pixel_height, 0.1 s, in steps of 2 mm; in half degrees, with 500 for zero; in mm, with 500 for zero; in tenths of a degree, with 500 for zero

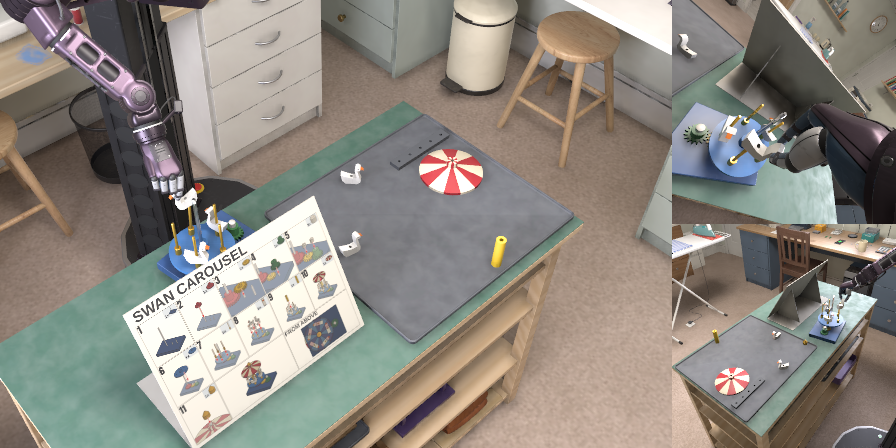R -323 1197 1183, -2 100 -5, 53 -3 -85, 4, tips 13 28 105, 13 52 106, 6 37 56, -8 35 50, -18 34 45. Base. Camera 2197, 0 74 68, 100 0 0

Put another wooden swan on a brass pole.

R171191500500500500496t501507498i501493498m500500500r500500500l500500500 B500500500
